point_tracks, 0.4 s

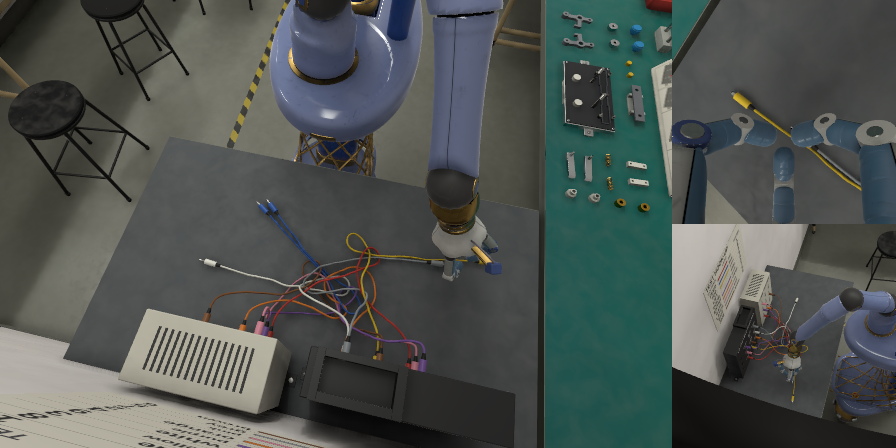R 250 72 754, 32 52 79, -95 14 29, 15, tips 0 -15 133, 13 8 132, -13 8 133. Base. Camera 809, 2 -39 -92
0: (456.9, 228.6, 0.659)
1: (470.3, 258.3, 0.749)
2: (452.2, 260.3, 0.759)
3: (0.000, -0.015, 0.133)
4: (0.013, 0.008, 0.132)
5: (-0.013, 0.008, 0.133)
base: (0.000, 0.000, 0.000)

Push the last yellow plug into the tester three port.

0: (465.1, 230.9, 0.707)
1: (486.2, 251.7, 0.793)
2: (469.0, 253.4, 0.809)
